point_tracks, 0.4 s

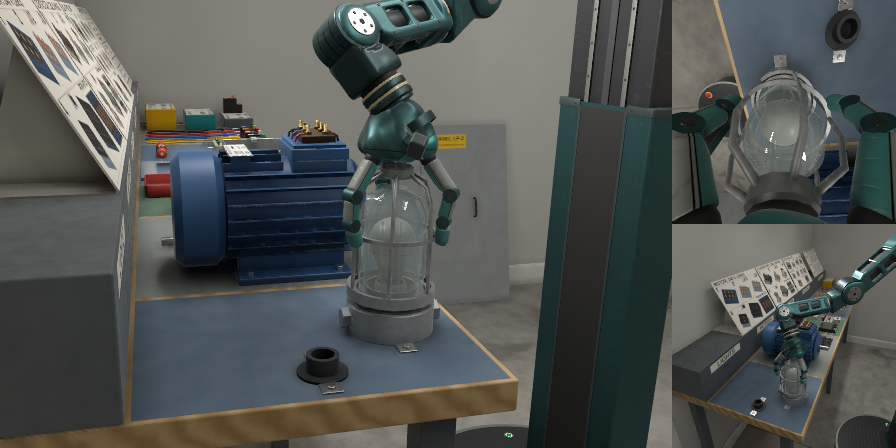R 73 5 912, -3 96 27, -94 -12 33, 106, tips 0 -62 153, 53 31 152, -52 30 153. Base. Camera 387, 2 -96 -27
0: (396.7, 132.9, 0.880)
1: (440.9, 233.2, 0.891)
2: (345.6, 221.4, 0.933)
3: (0.000, -0.062, 0.153)
4: (0.053, 0.031, 0.152)
5: (-0.052, 0.030, 0.153)
base: (0.000, 0.000, 0.000)

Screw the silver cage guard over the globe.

0: (396.5, 135.9, 0.881)
1: (432.5, 237.1, 0.887)
2: (353.8, 223.2, 0.939)
3: (0.000, -0.053, 0.153)
4: (0.035, 0.020, 0.152)
5: (-0.035, 0.020, 0.152)
